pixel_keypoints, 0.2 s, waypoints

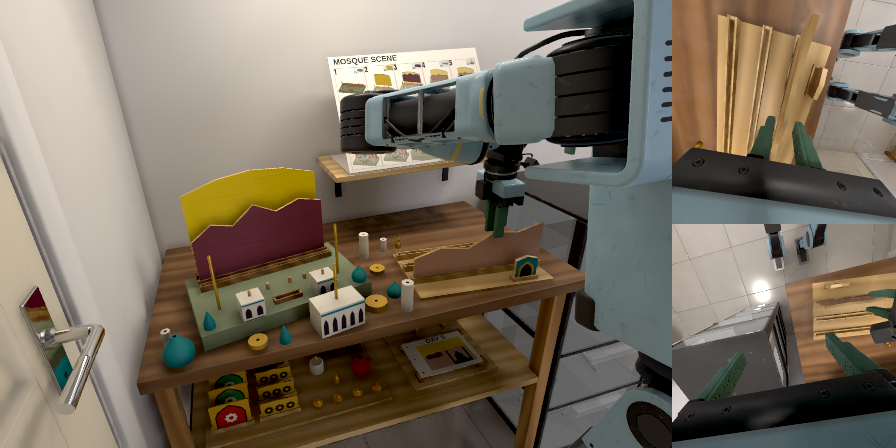R 555 -170 873, 5 91 41, -96 16 -23, 110. L 348 11 890, 5 91 40, 18 39 -90, 26. Base. Camera 513, -5 -91 -41

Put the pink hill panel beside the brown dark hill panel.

R766294500 L661435505660518505651506504 B500500500
